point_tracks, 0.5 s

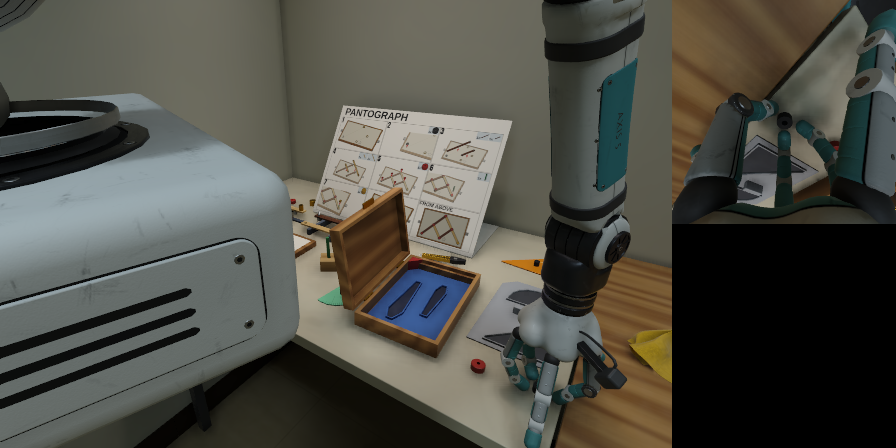R 307 239 579, 2 90 43, -64 -32 69, 32, tips 0 -24 146, 110 -35 132, 14 19 147, -14 19 146, -110 -35 132. Base. Camera 1266, -2 -90 -43
0: (559.5, 319.7, 0.527)
1: (559.3, 394.5, 0.561)
2: (524.0, 373.4, 0.597)
3: (0.000, -0.024, 0.146)
4: (0.110, -0.035, 0.132)
5: (0.014, 0.019, 0.147)
6: (-0.014, 0.019, 0.146)
7: (-0.110, -0.035, 0.132)
base: (0.000, 0.000, 0.000)

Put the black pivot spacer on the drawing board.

0: (560.2, 319.8, 0.526)
1: (553.2, 390.7, 0.567)
2: (530.6, 377.2, 0.590)
3: (0.000, -0.015, 0.147)
4: (0.113, -0.036, 0.129)
5: (0.009, 0.012, 0.146)
6: (-0.009, 0.012, 0.147)
7: (-0.113, -0.036, 0.129)
